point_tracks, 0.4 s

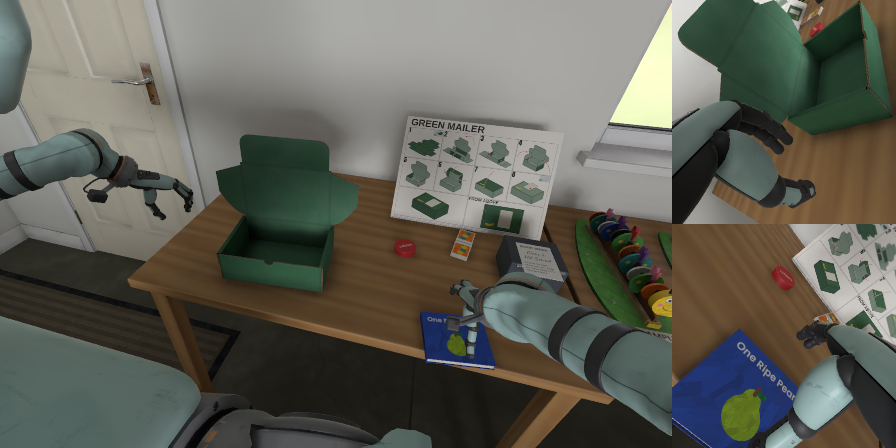R 237 190 624, -3 79 61, 10 -61 79, 81, tips 13 -30 90, 18 109 91, 3 109 92. L -363 -29 738, 6 74 67, -87 37 -33, 40, tips 13 -13 104, 18 -65 105, 4 -65 105. Base. Camera 1323, 3 -81 -58
0: (478.6, 279.4, 0.551)
1: (465.3, 346.5, 0.585)
2: (454.6, 301.6, 0.664)
3: (0.013, -0.030, 0.090)
4: (0.018, 0.109, 0.091)
5: (0.003, 0.109, 0.092)
10: (150.2, 164.3, 0.657)
11: (159.7, 215.0, 0.728)
12: (187.3, 205.4, 0.747)
13: (0.013, -0.013, 0.104)
14: (0.018, -0.065, 0.105)
15: (0.004, -0.065, 0.105)
base: (0.000, 0.000, 0.000)

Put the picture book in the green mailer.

0: (477.7, 282.9, 0.555)
1: (464.6, 349.3, 0.589)
2: (454.3, 304.3, 0.668)
10: (150.1, 164.3, 0.657)
11: (159.7, 215.0, 0.728)
12: (187.2, 205.4, 0.747)
14: (0.018, -0.066, 0.105)
